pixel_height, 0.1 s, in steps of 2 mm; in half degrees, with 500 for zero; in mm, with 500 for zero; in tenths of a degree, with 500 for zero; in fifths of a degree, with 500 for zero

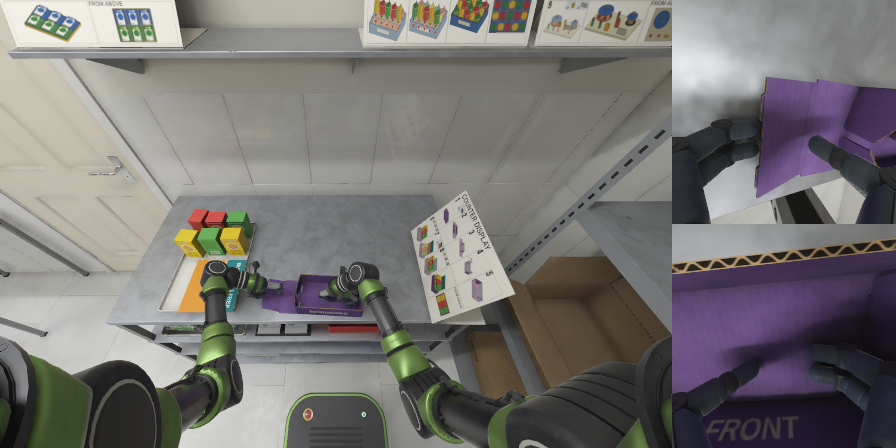R 12 906 368, -2 100 0, 100 2 -5, 47, tips 0 -33 129, 12 32 130, -12 31 130. L -245 894 395, 35 93 10, 94 -35 -2, 47, tips 0 33 129, 12 -32 131, -12 -31 130. Base. Head 0 50. Camera 1749, 0 77 64, 100 0 0

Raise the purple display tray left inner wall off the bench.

R338302416499500499512t500492503i500504502m500503502 L276292427500500500501t500500500i500500500m500500500
